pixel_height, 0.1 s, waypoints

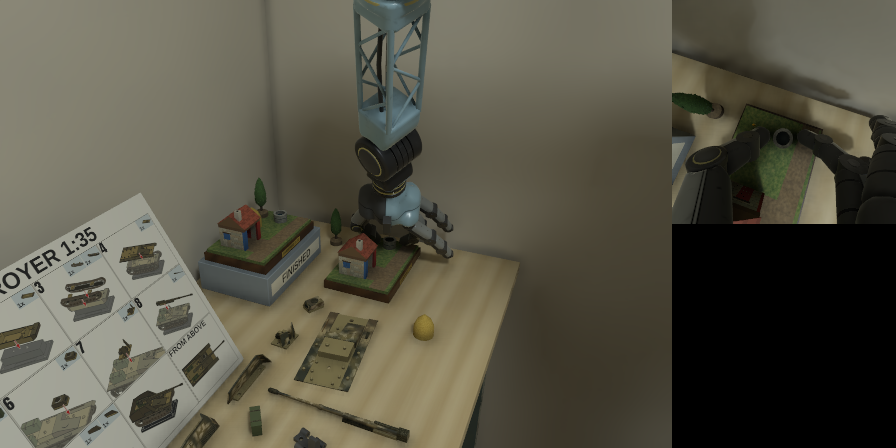R 102 564 1008, 8 87 49, 99 0 -15, 36, tips 0 -31 175, 30 113 166, 0 28 178, -30 114 166. Camera 610, -1 47 88, 100 1 0

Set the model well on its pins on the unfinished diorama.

R389234052501500500505t500494501i500510493m500501500r500510492
